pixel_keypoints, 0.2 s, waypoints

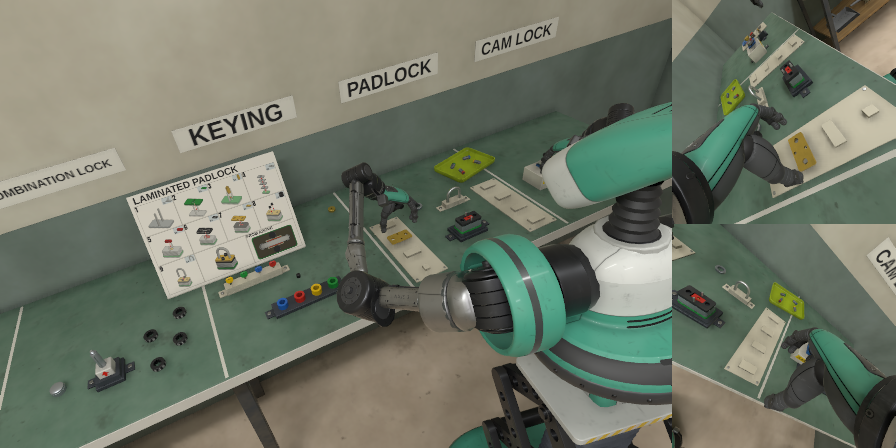R 601 -127 1124, 14 77 62, -39 -53 75, 82, tips 15 -2 124, 24 95 125, 7 95 125, -10 40 66, -22 39 59. L 181 -3 1210, 14 77 63, -91 35 -23, 81, tips 15 1 125, 24 -94 126, 7 -95 126, -10 -40 66, -21 -39 60. Camera 1701, -13 -77 -62

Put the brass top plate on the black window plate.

R730368500738443497706415503t500500500i500500500m500500500r500500500l501501499 L559450505545510504577491506t500500500i500500500m500500500r500500499l500500500
